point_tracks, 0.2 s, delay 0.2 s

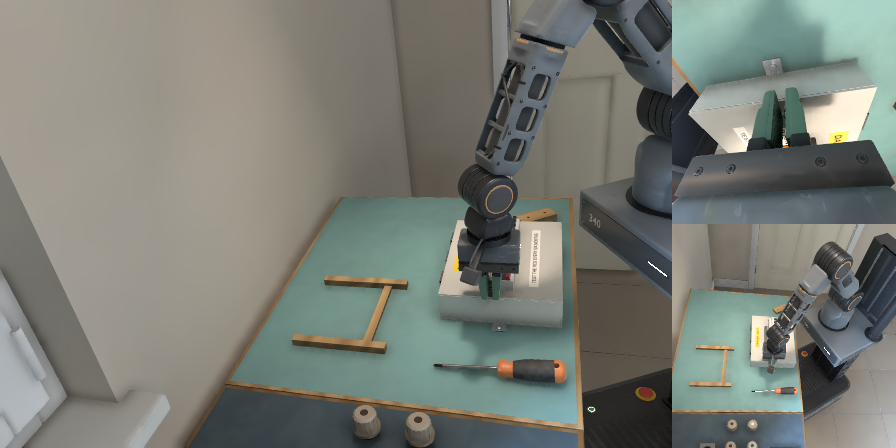R 264 109 1002, 16 86 49, -94 -2 34, 8. Base. Camera 703, -16 -86 -49
0: (487.4, 226.9, 0.943)
1: (498.1, 287.3, 0.997)
2: (481.3, 286.4, 1.007)
base: (0.000, 0.000, 0.000)

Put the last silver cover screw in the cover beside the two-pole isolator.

0: (488.0, 229.9, 0.946)
1: (498.2, 290.0, 1.001)
2: (482.1, 289.1, 1.010)
